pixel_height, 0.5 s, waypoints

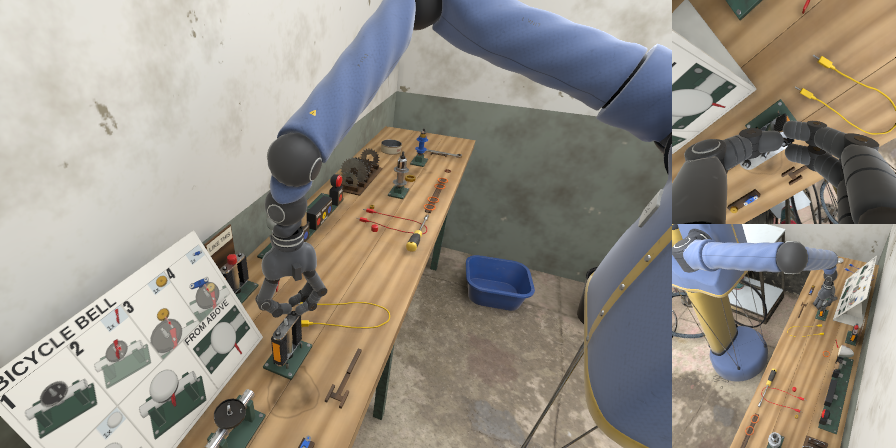R -84 622 624, 0 100 0, 90 0 44, 0, tips 0 -13 160, 15 8 160, -15 12 161. Base. Camera 736, 1 54 84, 100 -2 0

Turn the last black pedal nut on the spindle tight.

R295308114499603500499t500504497i500497498m500497498 B500500501
